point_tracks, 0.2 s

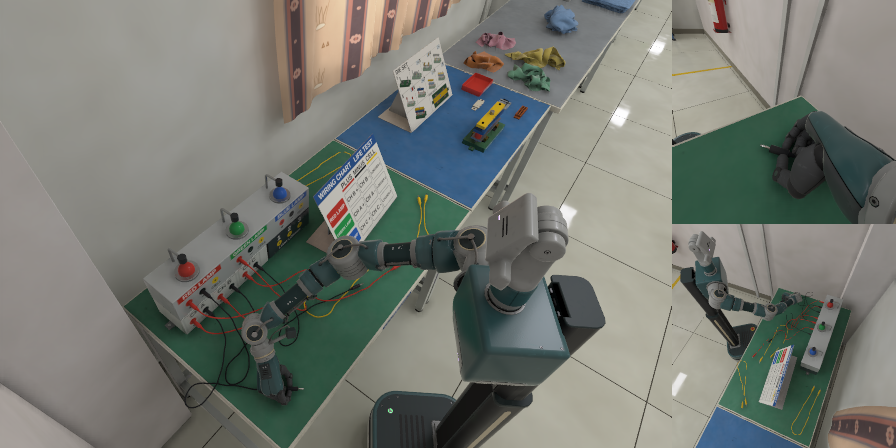R -130 479 1235, 41 60 68, -2 75 -66, 1, tips 18 34 105, 19 57 107, 6 44 74, -10 40 65, -21 39 59. Base. Camera 1249, 5 -65 -76
0: (268.0, 374.7, 1.153)
1: (290.0, 386.1, 1.242)
2: (289.4, 393.7, 1.228)
3: (0.018, 0.034, 0.105)
4: (0.019, 0.057, 0.107)
5: (0.006, 0.044, 0.074)
6: (-0.010, 0.040, 0.065)
7: (-0.021, 0.039, 0.059)
base: (0.000, 0.000, 0.000)

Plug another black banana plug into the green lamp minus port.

0: (268.2, 374.6, 1.155)
1: (290.2, 386.2, 1.243)
2: (289.6, 393.3, 1.230)
3: (0.019, 0.043, 0.101)
4: (0.020, 0.049, 0.103)
5: (0.006, 0.044, 0.071)
6: (-0.010, 0.040, 0.063)
7: (-0.020, 0.039, 0.056)
